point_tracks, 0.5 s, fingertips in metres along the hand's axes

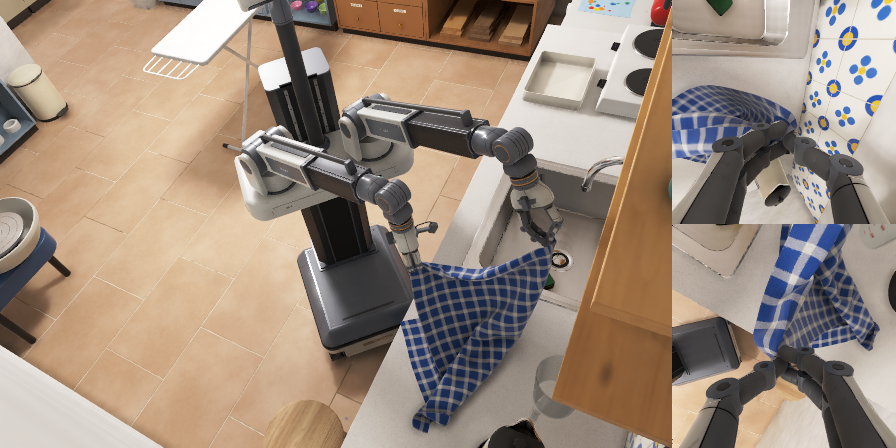R 207 107 1391, 30 70 65, 8 66 -75, 0, tips 0 -5 144, 12 3 146, -12 3 146. L 492 30 1237, 44 82 37, 69 -5 -72, 0, tips 0 7 145, 12 -4 146, -12 -4 147. Camera 2336, -17 -60 -78
0: (403.6, 232.2, 1.313)
1: (412.8, 260.9, 1.398)
2: (414.2, 266.3, 1.383)
3 thumb: (0.000, -0.005, 0.144)
4 index: (0.012, 0.003, 0.146)
5 middle: (-0.012, 0.003, 0.146)
10: (529.2, 192.9, 1.192)
11: (549.1, 235.5, 1.229)
12: (540.7, 235.8, 1.244)
13 thumb: (0.000, 0.007, 0.145)
14 index: (0.012, -0.004, 0.146)
15 middle: (-0.012, -0.004, 0.147)

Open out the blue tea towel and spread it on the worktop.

0: (379.3, 224.0, 1.237)
1: (395.4, 261.0, 1.301)
2: (396.8, 265.4, 1.283)
3 thumb: (0.000, 0.021, 0.127)
4 index: (0.012, -0.020, 0.133)
5 middle: (-0.012, -0.019, 0.133)
10: (520.4, 181.8, 1.161)
11: (548.0, 227.1, 1.174)
12: (539.9, 228.8, 1.189)
13 thumb: (0.000, -0.021, 0.126)
14 index: (0.012, 0.019, 0.133)
15 middle: (-0.012, 0.021, 0.133)
